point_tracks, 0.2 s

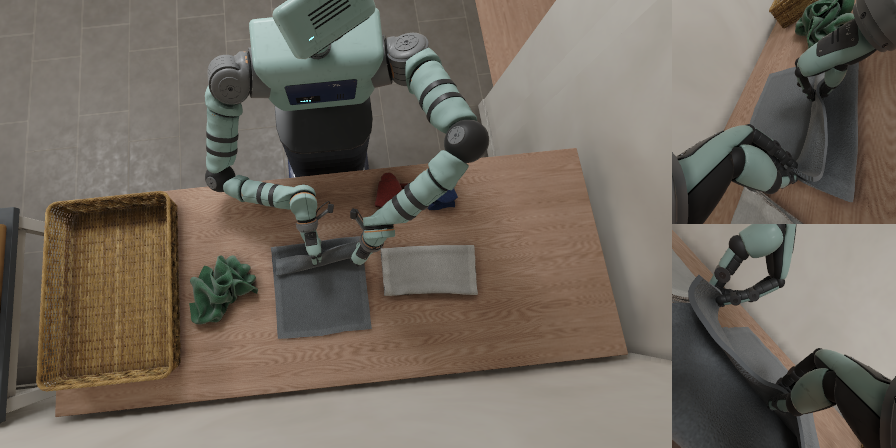R -56 110 1137, 7 57 82, 13 81 -58, 0, tips 12 31 106, 18 44 106, 4 42 106. L 74 85 1105, 12 -1 99, 46 -89 -7, 0, tips 11 -35 104, 19 -45 106, 3 -43 104. Base. Camera 1186, -1 -20 -98
0: (312.1, 237.6, 1.039)
1: (316.6, 255.6, 1.143)
2: (317.2, 261.1, 1.132)
3: (0.012, 0.031, 0.106)
4: (0.018, 0.044, 0.106)
5: (0.004, 0.042, 0.106)
10: (357.2, 255.1, 0.986)
11: (361.1, 248.2, 1.104)
12: (358.0, 254.0, 1.105)
13: (0.011, -0.035, 0.104)
14: (0.019, -0.045, 0.106)
15: (0.003, -0.043, 0.104)
base: (0.000, 0.000, 0.000)

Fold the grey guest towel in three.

0: (312.1, 238.5, 1.029)
1: (316.4, 254.8, 1.136)
2: (317.1, 260.5, 1.125)
3: (0.014, 0.051, 0.098)
4: (0.016, 0.031, 0.100)
5: (0.004, 0.035, 0.102)
10: (359.4, 253.5, 0.985)
11: (363.4, 246.2, 1.104)
12: (358.3, 255.9, 1.105)
13: (0.013, -0.023, 0.104)
14: (0.017, -0.054, 0.104)
15: (0.003, -0.056, 0.105)
